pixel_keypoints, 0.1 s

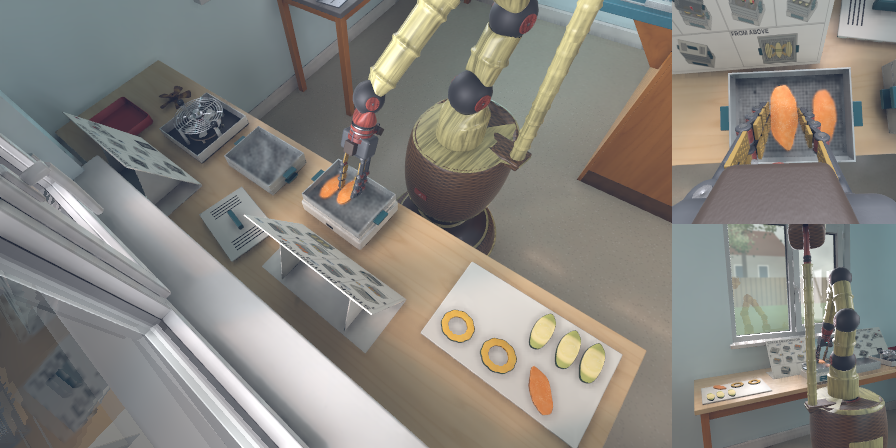R 41 -116 1102, -15 74 66, -74 -53 42, 46. Base. Camera 1780, -11 -50 -86

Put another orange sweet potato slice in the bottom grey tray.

R517390507517447509503433505 B500500500
